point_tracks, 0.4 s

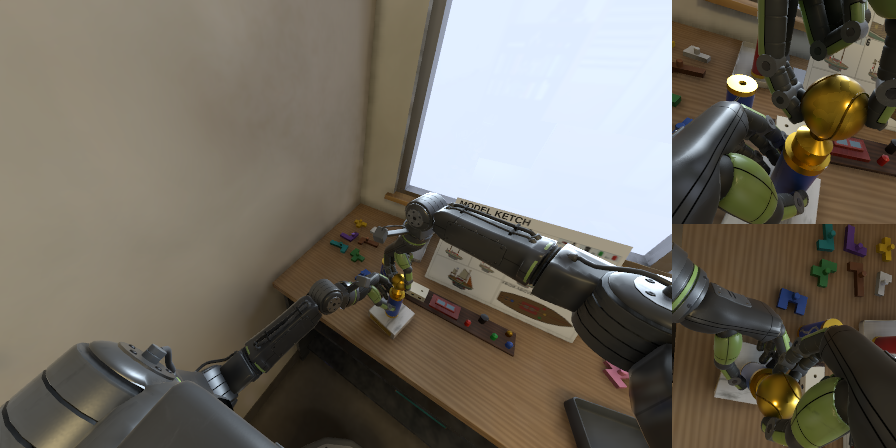R 170 151 596, 18 96 22, -34 -15 93, 36, tips 14 21 124, 24 72 125, 6 71 125, -10 42 57, -22 42 51. L 162 217 653, 77 60 23, -27 62 -74, 33, tips 16 -21 124, 22 -70 126, 4 -68 125, -12 -63 122, -27 -66 109. Base. Head 27 39. Camera 676, 0 -77 -64
0: (393.7, 237.1, 0.570)
1: (406.1, 284.4, 0.570)
2: (393.3, 276.3, 0.621)
3: (0.014, 0.021, 0.124)
4: (0.024, 0.072, 0.125)
5: (0.006, 0.071, 0.125)
6: (-0.010, 0.042, 0.057)
7: (-0.022, 0.042, 0.051)
10: (360.2, 275.5, 0.626)
11: (390.2, 306.4, 0.634)
12: (391.8, 290.5, 0.673)
13: (0.016, -0.021, 0.124)
14: (0.022, -0.070, 0.126)
15: (0.004, -0.068, 0.125)
16: (-0.012, -0.063, 0.122)
17: (-0.027, -0.066, 0.109)
base: (0.000, 0.000, 0.000)
head: (0.471, 0.687)

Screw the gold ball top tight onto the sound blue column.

0: (414.8, 238.4, 0.565)
1: (397.9, 283.0, 0.577)
2: (401.4, 277.9, 0.613)
3: (0.018, 0.040, 0.120)
4: (0.023, 0.064, 0.124)
5: (0.006, 0.063, 0.123)
6: (-0.010, 0.042, 0.056)
7: (-0.021, 0.042, 0.051)
10: (360.3, 276.4, 0.627)
11: (390.4, 305.0, 0.641)
12: (391.5, 293.6, 0.669)
13: (0.015, -0.042, 0.119)
14: (0.020, -0.055, 0.122)
15: (0.005, -0.063, 0.123)
head: (0.468, 0.687)
